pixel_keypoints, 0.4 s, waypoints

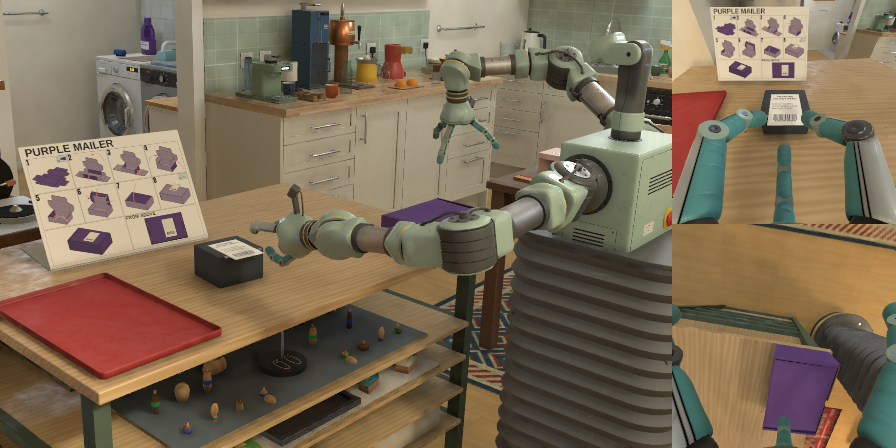R 341 -203 2316, 7 90 43, 46 36 -81, 142, tips 0 -108 127, 93 53 131, -95 55 129. L -143 24 1747, -62 1 78, 60 -64 49, 46, tips 0 31 147, 27 -15 146, -27 -15 146. Base. Camera 1587, 3 -95 -30

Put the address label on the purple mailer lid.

R618362507603409507635434508t500499499i503501497m499500499 L464555511443537511421570509i500500500m500500500
